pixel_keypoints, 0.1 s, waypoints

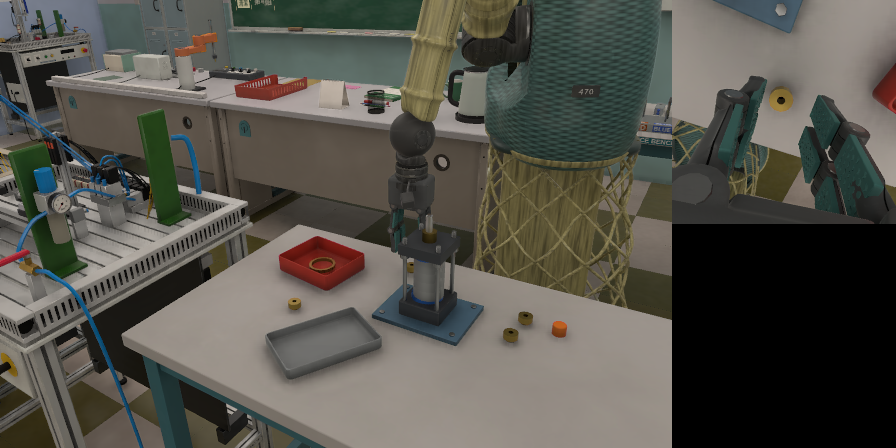R 155 38 1163, 4 90 43, -87 -18 46, 41. Base. Camera 607, -5 -90 -43

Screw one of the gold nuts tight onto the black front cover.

R574460508587543507560535507 B500500500
